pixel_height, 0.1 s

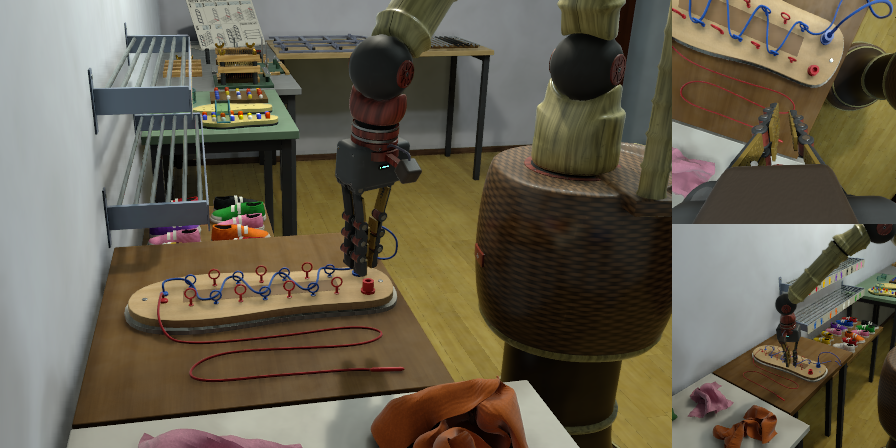R 44 423 943, -5 99 9, 83 -1 56, 15. Camera 556, 0 37 93, 100 -1 0

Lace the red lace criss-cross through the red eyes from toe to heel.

R363279110495462496500
